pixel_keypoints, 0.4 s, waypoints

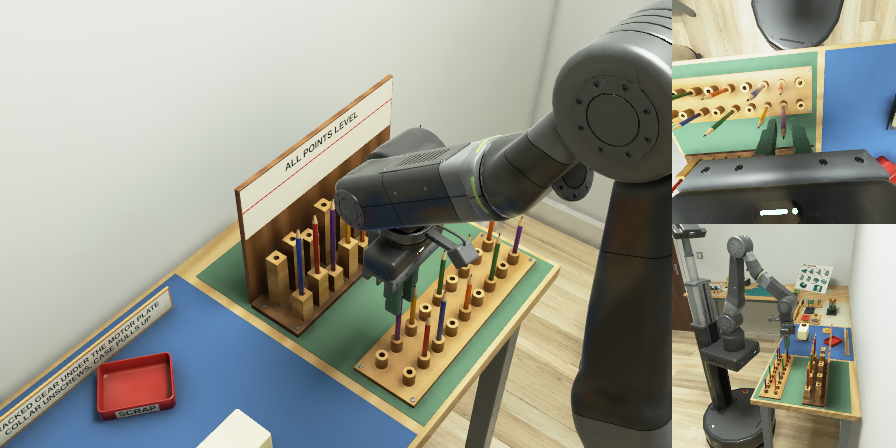R 85 99 1026, 1 72 69, -63 54 -56, 20. Base. Camera 890, -1 -72 -69

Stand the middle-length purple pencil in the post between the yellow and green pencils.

R567512500566602495558615506 B500500500
